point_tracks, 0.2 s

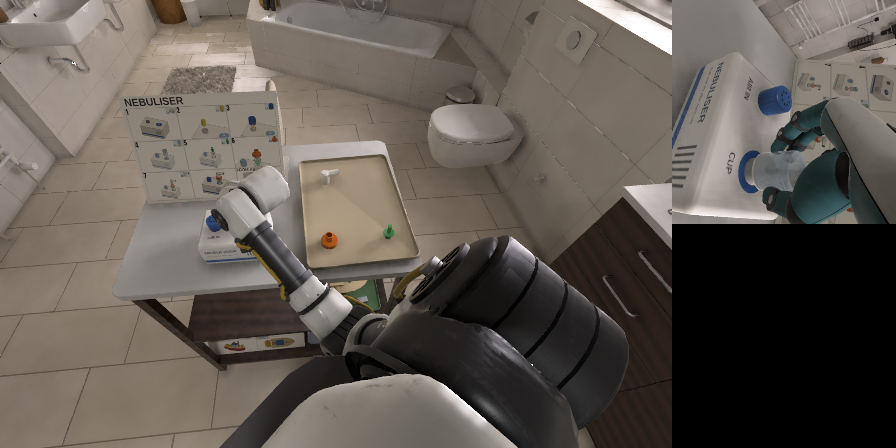R -221 -20 751, 6 24 97, -98 -19 11, 30, tips 14 23 124, 25 67 125, 7 68 125, -10 43 56, -22 42 51. Base. Head -47 52. Camera 700, 0 -61 -79
0: (224.5, 199.7, 0.635)
1: (254.4, 216.7, 0.749)
2: (235.3, 213.0, 0.754)
3: (0.014, 0.023, 0.124)
4: (0.025, 0.067, 0.125)
5: (0.007, 0.068, 0.125)
6: (-0.010, 0.043, 0.056)
7: (-0.022, 0.042, 0.051)
base: (0.000, 0.000, 0.000)
head: (-0.820, 0.906)

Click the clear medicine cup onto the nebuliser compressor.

0: (224.7, 199.2, 0.634)
1: (251.7, 215.9, 0.748)
2: (238.4, 213.4, 0.752)
3: (0.018, 0.061, 0.110)
4: (0.022, 0.049, 0.118)
5: (0.005, 0.050, 0.117)
